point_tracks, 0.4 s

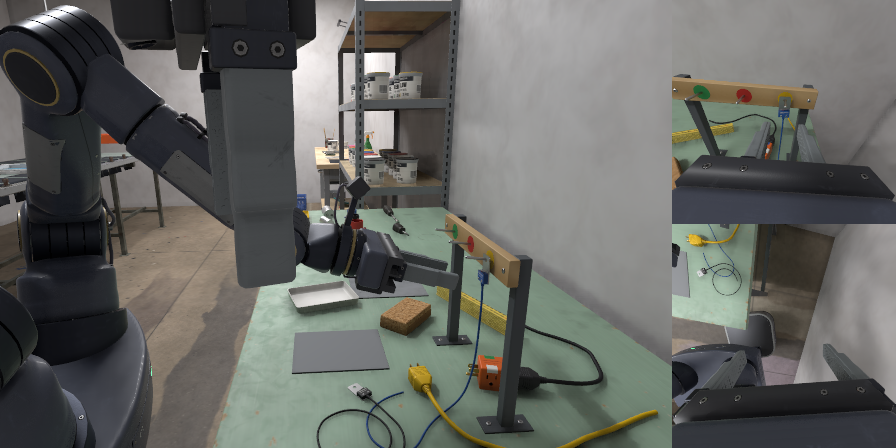R -46 -4 203, 1 97 26, 34 24 -91, 110. L 146 68 560, 97 23 10, 4 26 -97, 38. Camera 429, -1 -97 -26
0: (222.3, -61.5, 0.172)
1: (229.1, 192.1, 0.262)
2: (266.8, 254.5, 0.144)
10: (357.5, 252.9, 0.548)
11: (448.0, 280.7, 0.532)
12: (435.7, 264.8, 0.589)

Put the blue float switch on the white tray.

0: (223.2, -61.0, 0.172)
1: (229.8, 192.5, 0.262)
2: (268.1, 255.1, 0.144)
10: (386.8, 259.0, 0.551)
11: (477.7, 286.0, 0.536)
12: (461.9, 269.6, 0.592)
